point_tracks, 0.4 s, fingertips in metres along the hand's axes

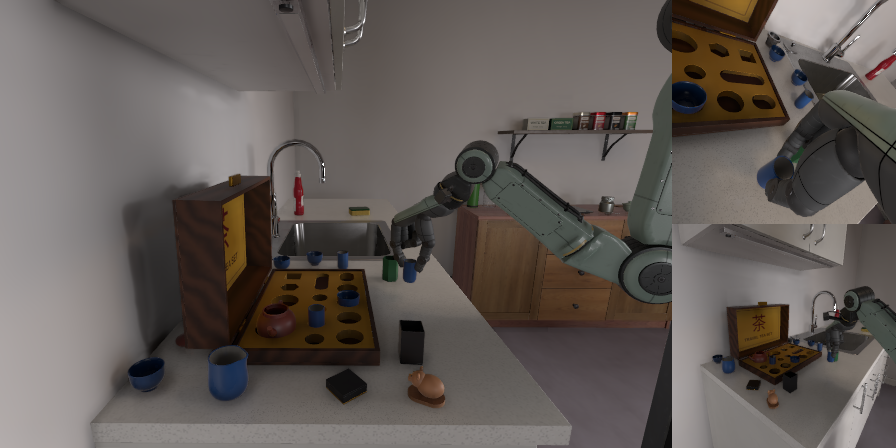R 170 87 790, 0 97 23, -69 -17 71, 12, tips 20 34 148, 21 77 150, 8 53 77, -13 50 68. Base. Camera 354, 0 -97 -23
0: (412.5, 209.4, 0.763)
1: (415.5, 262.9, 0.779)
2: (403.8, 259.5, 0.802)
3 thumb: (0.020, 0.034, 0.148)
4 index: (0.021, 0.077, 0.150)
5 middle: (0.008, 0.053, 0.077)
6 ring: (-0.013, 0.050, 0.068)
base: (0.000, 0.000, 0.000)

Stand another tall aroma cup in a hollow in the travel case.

0: (379.2, 202.4, 0.717)
1: (381.2, 258.7, 0.738)
2: (374.0, 256.4, 0.752)
3 thumb: (0.021, 0.045, 0.145)
4 index: (0.023, 0.066, 0.147)
5 middle: (0.008, 0.053, 0.076)
6 ring: (-0.014, 0.052, 0.067)
